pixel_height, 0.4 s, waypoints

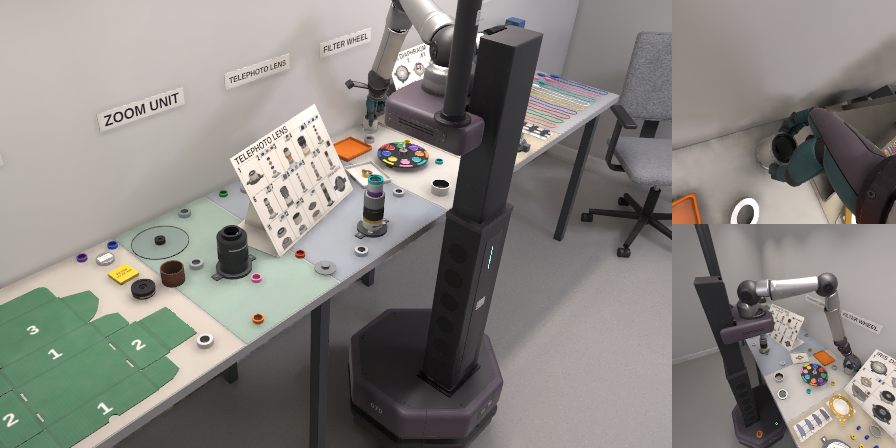R 164 1009 2153, 0 100 0, 6 0 100, 47, tips 15 16 124, 24 78 125, 6 78 125, -10 40 64, -21 39 58. Base. Camera 1056, 2 57 82, 100 -3 0

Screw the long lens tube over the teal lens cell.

R370114069500499500484t501514498i499491499m500492499r500500496l501500497
